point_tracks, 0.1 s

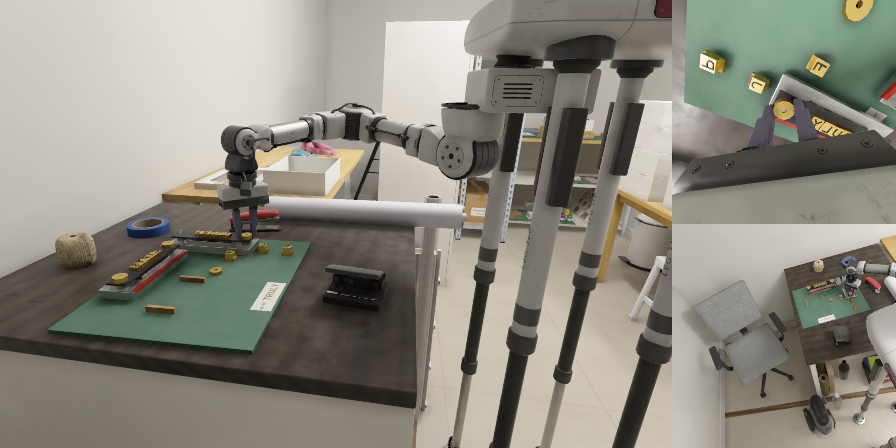R -221 22 980, -1 94 34, -86 17 -49, 27. Base. Camera 404, 1 -94 -33
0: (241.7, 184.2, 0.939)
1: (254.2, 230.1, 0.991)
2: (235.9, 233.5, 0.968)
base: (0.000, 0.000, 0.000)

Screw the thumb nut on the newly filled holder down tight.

0: (242.0, 184.1, 0.940)
1: (252.7, 231.7, 0.981)
2: (237.6, 231.8, 0.979)
